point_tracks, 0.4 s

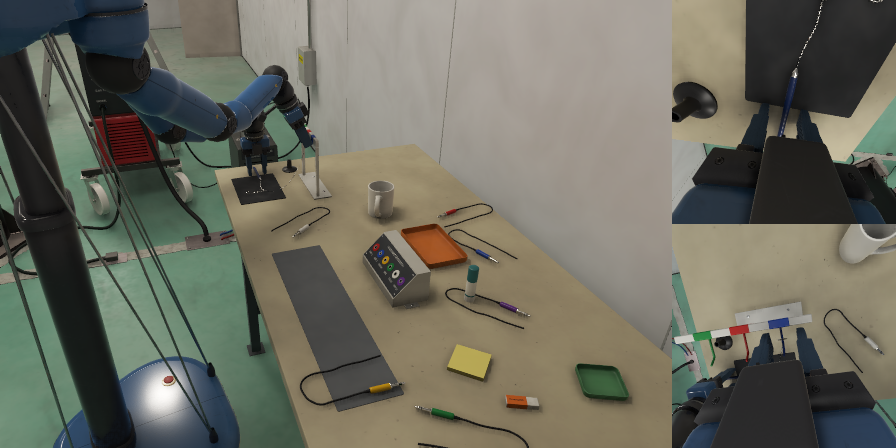R -97 -264 1759, 37 73 58, 32 48 -82, 36. L -281 -190 1979, 0 87 50, -95 16 -27, 42. Base. Camera 850, 0 -86 -50
0: (288.6, 107.2, 1.690)
1: (301.9, 136.3, 1.782)
2: (306.8, 142.6, 1.736)
10: (253.6, 137.7, 1.919)
11: (247.5, 170.7, 1.971)
12: (264.6, 168.4, 1.988)
base: (0.000, 0.000, 0.000)

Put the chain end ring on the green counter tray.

0: (287.7, 106.7, 1.691)
1: (302.3, 137.3, 1.771)
2: (304.8, 140.5, 1.748)
10: (252.9, 137.7, 1.919)
11: (252.5, 169.9, 1.976)
12: (258.5, 169.1, 1.982)
base: (0.000, 0.000, 0.001)
